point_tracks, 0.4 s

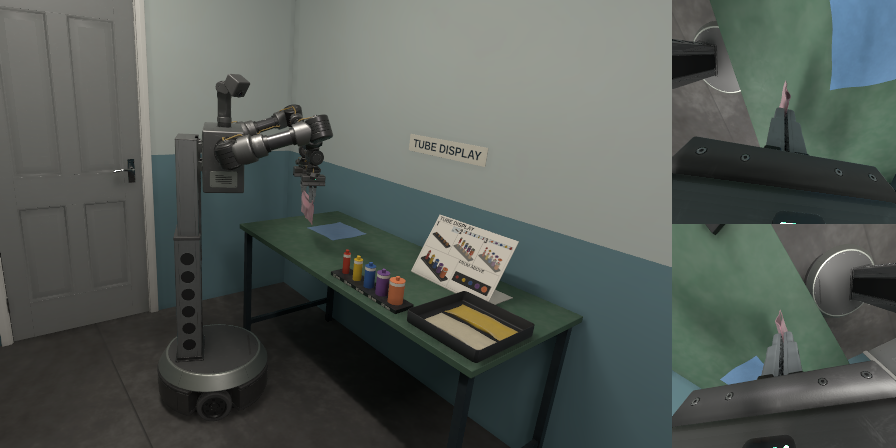R -116 -115 2211, -8 95 30, -97 1 -26, 3. L -169 -178 2405, -7 95 29, 96 -1 26, 2. Base. Camera 1636, 7 -95 -30
0: (312.3, 174.2, 2.175)
1: (313.1, 198.9, 2.214)
2: (308.5, 198.9, 2.208)
10: (303.7, 166.1, 2.370)
11: (304.7, 188.9, 2.408)
12: (300.4, 188.9, 2.402)
base: (0.000, 0.000, 0.000)

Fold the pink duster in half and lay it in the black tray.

0: (312.2, 174.3, 2.174)
1: (313.0, 199.0, 2.213)
2: (308.4, 199.0, 2.207)
10: (303.8, 166.1, 2.368)
11: (304.6, 188.9, 2.406)
12: (300.6, 188.9, 2.400)
base: (0.000, 0.000, -0.234)
